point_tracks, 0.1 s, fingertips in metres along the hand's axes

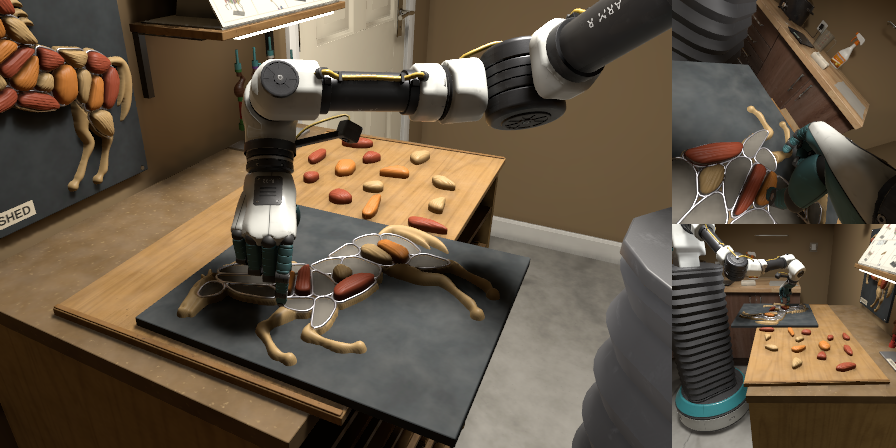R -67 72 722, 1 88 48, -1 48 -88, 37, tips 14 10 124, 15 81 125, 6 44 74, -10 41 66, -22 39 60. Base. Camera 471, -1 -88 -47
0: (276.9, 194.8, 0.664)
1: (284.7, 266.8, 0.746)
2: (280.7, 291.9, 0.697)
3 thumb: (0.014, 0.010, 0.124)
4 index: (0.015, 0.081, 0.125)
5 middle: (0.006, 0.044, 0.074)
6 ring: (-0.010, 0.041, 0.066)
7 little: (-0.022, 0.039, 0.060)
base: (0.000, 0.000, 0.000)

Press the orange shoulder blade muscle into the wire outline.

0: (276.0, 203.0, 0.654)
1: (283.9, 276.1, 0.735)
2: (279.9, 300.6, 0.687)
3 thumb: (0.015, 0.013, 0.125)
4 index: (0.015, 0.080, 0.125)
7 little: (-0.021, 0.039, 0.060)
